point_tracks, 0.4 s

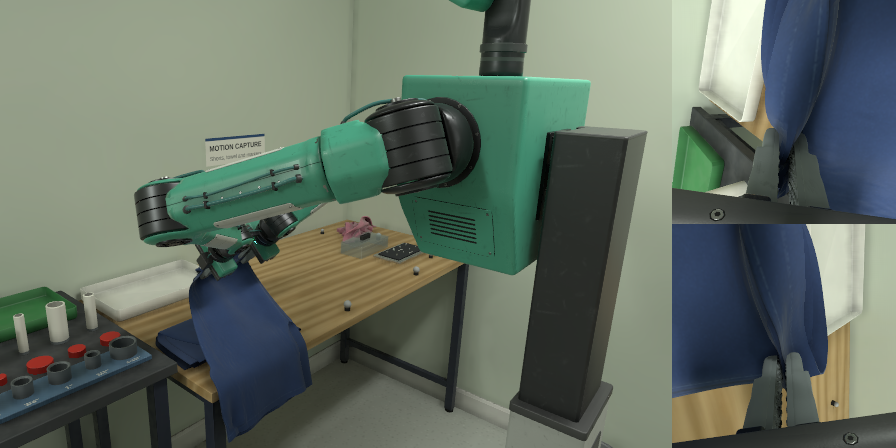R -260 95 1451, -56 51 65, -55 -82 17, 5. L -351 127 1349, -53 49 70, 55 82 -15, 8. Base. Camera 702, 3 -96 -27
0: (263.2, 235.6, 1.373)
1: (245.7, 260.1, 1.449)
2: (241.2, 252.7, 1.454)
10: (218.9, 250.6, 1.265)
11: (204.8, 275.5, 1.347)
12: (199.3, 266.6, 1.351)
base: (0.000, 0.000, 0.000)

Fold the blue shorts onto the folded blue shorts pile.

0: (261.4, 235.7, 1.382)
1: (243.1, 259.0, 1.458)
2: (239.6, 253.1, 1.461)
10: (217.4, 250.5, 1.274)
11: (202.8, 274.6, 1.355)
12: (197.9, 266.6, 1.359)
